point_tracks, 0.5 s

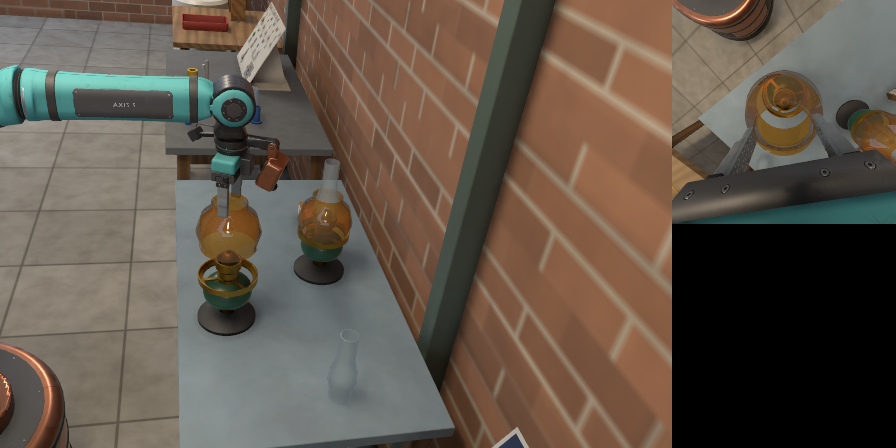R -223 -47 1315, -12 84 53, 17 -51 85, 78. Camera 1001, 12 -84 -53
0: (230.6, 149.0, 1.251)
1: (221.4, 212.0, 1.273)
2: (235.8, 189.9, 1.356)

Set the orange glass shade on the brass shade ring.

0: (230.4, 168.9, 1.277)
1: (221.9, 229.5, 1.302)
2: (235.1, 208.2, 1.379)
